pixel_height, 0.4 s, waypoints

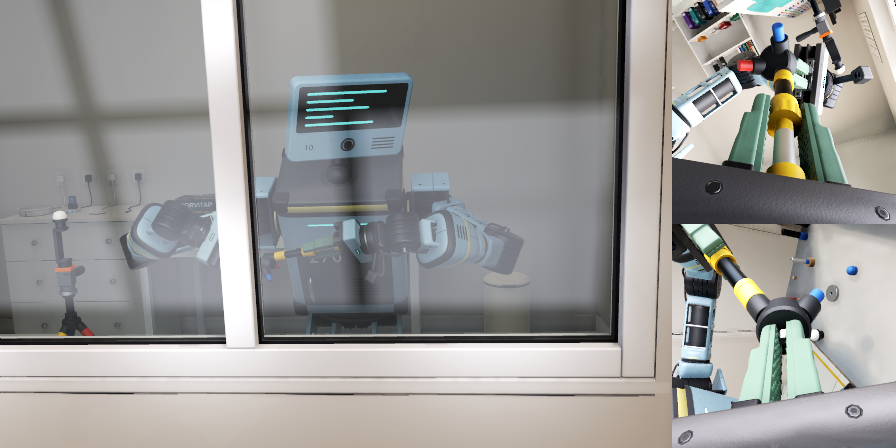R -193 347 1563, 89 44 -9, -44 81 -38, 6. L -68 326 1525, -94 20 28, -34 -63 -70, 22. Base. Camera 643, -1 17 98, 100 4 0

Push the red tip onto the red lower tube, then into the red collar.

R256258296500500500494 L311250316500500500514 B500500500
